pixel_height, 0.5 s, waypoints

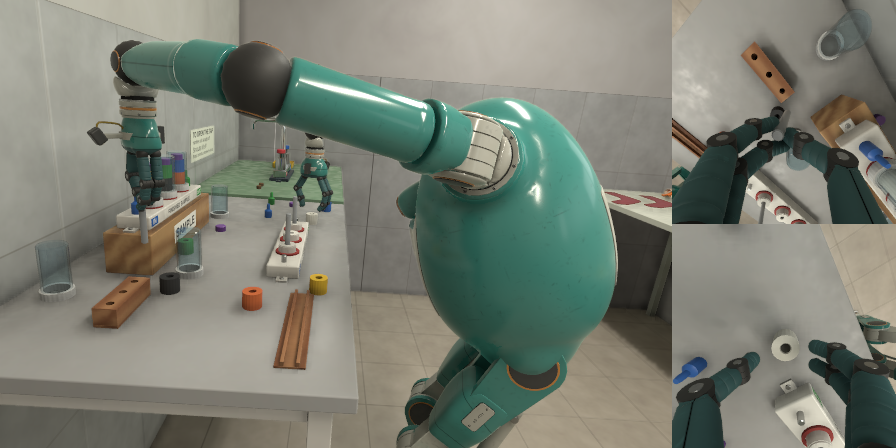R -54 322 1322, 0 100 0, 88 0 -47, 53, tips 0 -36 145, 12 35 147, -12 35 147. L -337 200 762, 0 100 0, -74 0 67, 0, tips 0 6 144, 12 -13 147, -12 0 143. Base. Camera 386, 2 28 96, 100 -7 0

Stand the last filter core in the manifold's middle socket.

R311203064500500499500t500500500i500499500m500501500 L197174221499499500501t500483491i500523489m500508496 B500500500
